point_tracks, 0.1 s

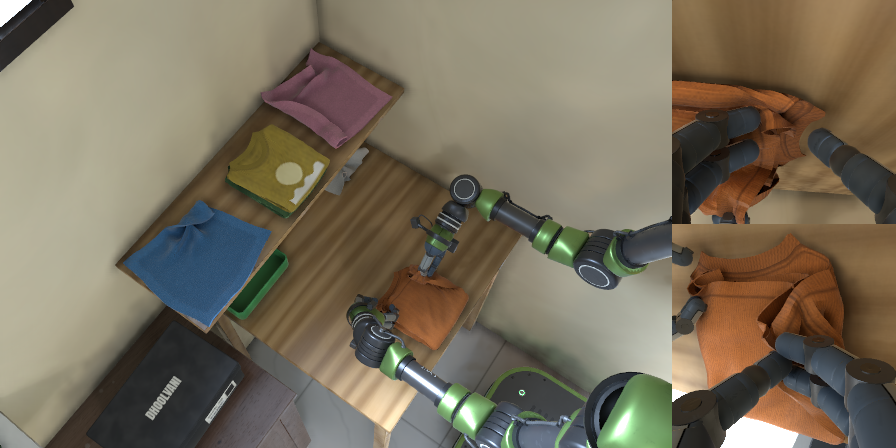R 226 117 1732, -21 71 67, 54 -48 69, 0, tips 0 -4 145, 12 4 147, -12 6 147. L 116 210 1744, 39 -11 91, -81 -51 29, 30, tips 0 24 146, 12 -23 147, -12 -23 147. Base. Camera 2493, -4 -44 -90
0: (439.4, 236.0, 1.652)
1: (422.8, 271.5, 1.725)
2: (426.4, 267.3, 1.739)
3: (0.000, -0.004, 0.145)
4: (0.012, 0.004, 0.147)
5: (-0.012, 0.006, 0.147)
10: (364.1, 316.8, 1.634)
11: (372.5, 300.4, 1.751)
12: (388.8, 311.0, 1.737)
13: (0.000, 0.024, 0.146)
14: (0.012, -0.023, 0.147)
15: (-0.012, -0.023, 0.147)
base: (0.000, 0.000, 0.000)

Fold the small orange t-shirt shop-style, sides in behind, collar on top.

0: (437.9, 240.7, 1.651)
1: (420.2, 277.1, 1.720)
2: (423.8, 272.9, 1.734)
3: (0.000, 0.028, 0.123)
4: (0.012, -0.023, 0.131)
5: (-0.012, -0.019, 0.132)
10: (364.1, 316.8, 1.634)
11: (372.5, 300.4, 1.751)
12: (388.9, 311.1, 1.737)
